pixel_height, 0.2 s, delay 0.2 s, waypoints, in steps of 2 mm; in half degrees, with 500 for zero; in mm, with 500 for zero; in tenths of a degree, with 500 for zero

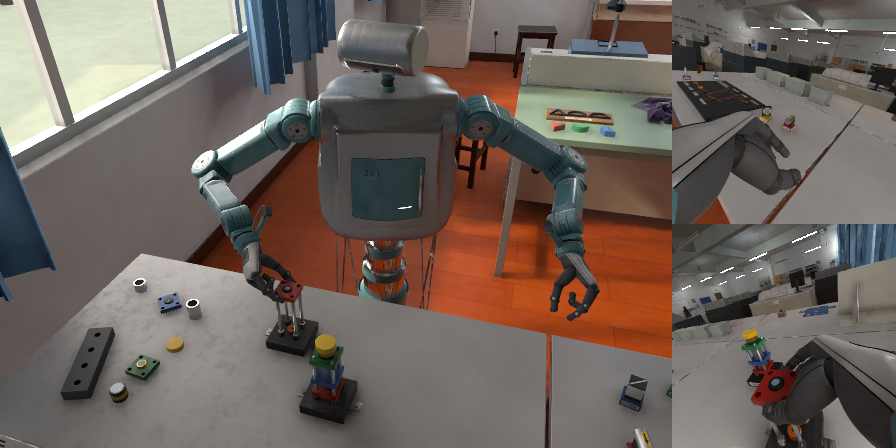R -149 813 962, 78 56 -27, -33 0 -94, 32, tips 14 16 124, 15 80 125, 6 45 63. L 480 836 889, -58 62 -53, -67 0 74, 11, tips 15 -28 124, 15 -66 125, 6 -44 74. Base. Camera 1770, -2 55 84, 100 4 0

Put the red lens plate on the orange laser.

R284288478500501501485t502523495i503477496m500499500 L562310467500501500501t500500500i500500500m500500500 B500500500
